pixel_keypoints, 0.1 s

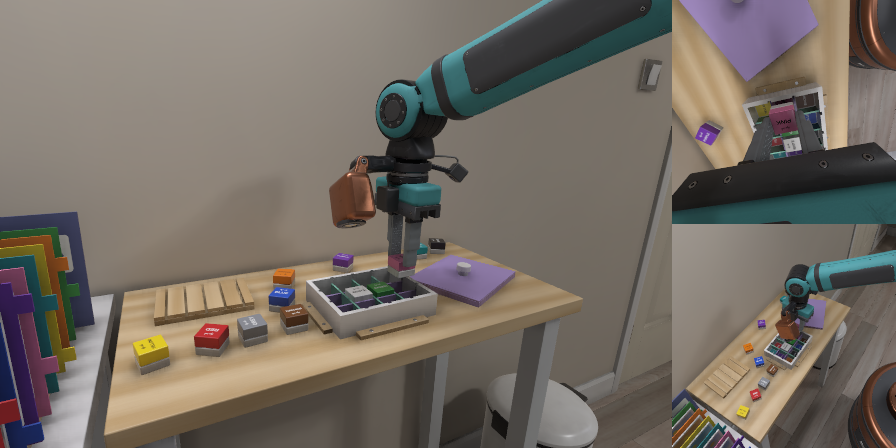R 107 50 619, -2 96 27, 43 25 -87, 32. Camera 294, 1 -96 -27

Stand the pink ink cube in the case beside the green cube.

R569444504557546497572559511
